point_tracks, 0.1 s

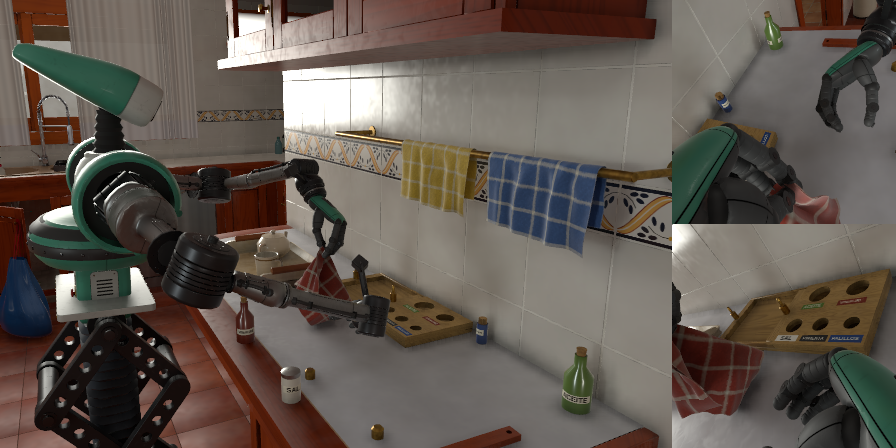R 14 196 1216, -65 25 71, 73 -3 68, 32, tips 15 23 125, 21 70 125, 4 70 125, -12 70 121, -27 73 109. L -33 66 1352, -21 98 -6, -91 -18 37, 0, tips 17 -53 119, 24 -59 127, 3 -52 125, -13 -49 122, -28 -51 109. Base. Camera 591, -1 -97 -23
0: (380.9, 305.2, 1.130)
1: (332.8, 315.3, 1.198)
2: (350.1, 311.8, 1.234)
3: (0.015, 0.023, 0.125)
4: (0.021, 0.070, 0.125)
5: (0.004, 0.070, 0.125)
6: (-0.012, 0.070, 0.121)
7: (-0.027, 0.073, 0.109)
10: (331.8, 202.0, 1.359)
11: (317.5, 249.6, 1.355)
12: (324.9, 251.2, 1.348)
13: (0.017, -0.053, 0.119)
14: (0.024, -0.059, 0.127)
15: (0.003, -0.052, 0.125)
16: (-0.013, -0.049, 0.122)
17: (-0.028, -0.051, 0.109)
base: (0.000, 0.000, 0.000)

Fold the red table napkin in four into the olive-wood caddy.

0: (381.7, 304.3, 1.136)
1: (333.4, 313.4, 1.203)
2: (350.6, 310.0, 1.239)
4: (0.021, 0.071, 0.125)
10: (331.7, 202.0, 1.359)
11: (317.4, 249.6, 1.355)
12: (324.9, 251.2, 1.348)
13: (0.021, -0.075, 0.106)
14: (0.019, -0.034, 0.116)
15: (0.004, -0.044, 0.120)
16: (-0.013, -0.050, 0.122)
